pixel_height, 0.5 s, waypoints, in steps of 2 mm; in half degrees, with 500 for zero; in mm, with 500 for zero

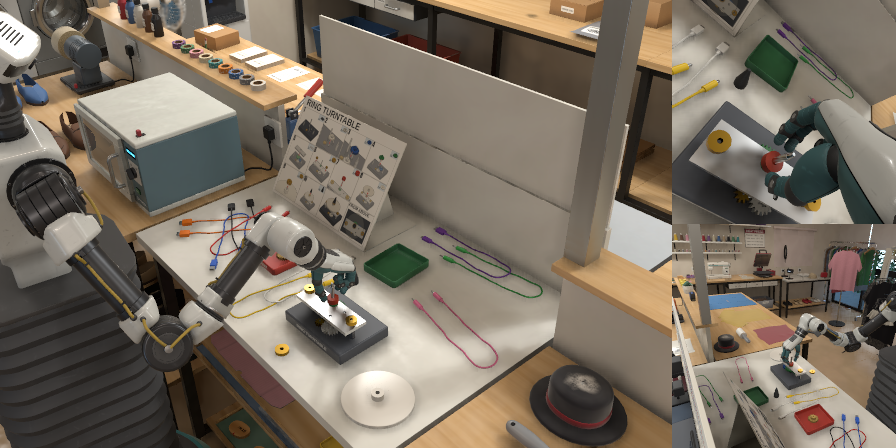R -53 989 1233, 0 100 -1, 75 0 66, 32, tips 15 23 124, 24 71 126, 6 71 126, -10 41 64, -22 39 58. Camera 1955, -2 55 83, 100 5 0

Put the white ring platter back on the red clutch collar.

R337281509500500500499t500500500i500500500m500500500r500500501l500500500
